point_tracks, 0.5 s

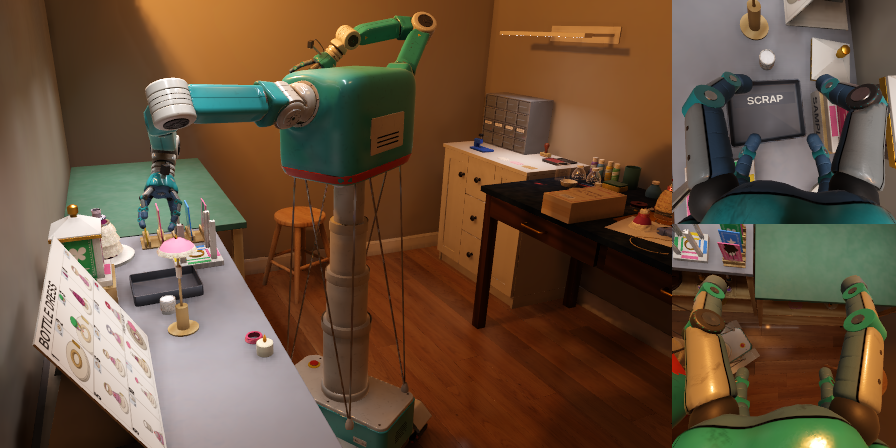R -103 -492 1938, -68 72 13, 20 1 98, 126, tips 0 -73 123, 72 0 123, 0 72 123, -72 0 123. L -452 -7 1403, 2 94 -35, -40 -31 -86, 82, tips 0 48 123, 48 0 123, 0 -48 123, -48 0 123. Base. Camera 664, 1 -94 -34
0: (328.9, 57.0, 1.922)
1: (300.2, 77.5, 1.866)
2: (310.7, 88.1, 2.009)
3: (0.000, -0.073, 0.123)
4: (0.072, 0.000, 0.123)
5: (0.000, 0.072, 0.123)
6: (-0.072, 0.000, 0.123)
10: (161.4, 177.3, 1.445)
11: (143.3, 213.7, 1.359)
12: (170.4, 226.3, 1.448)
13: (0.000, 0.048, 0.123)
14: (0.048, 0.000, 0.123)
15: (0.000, -0.048, 0.123)
16: (-0.048, 0.000, 0.123)
base: (0.000, 0.000, 0.000)

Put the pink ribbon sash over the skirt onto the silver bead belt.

0: (328.8, 57.0, 1.922)
1: (300.2, 77.5, 1.866)
2: (310.7, 88.1, 2.009)
10: (188.0, 210.1, 1.398)
11: (180.0, 243.9, 1.297)
12: (206.3, 257.6, 1.382)
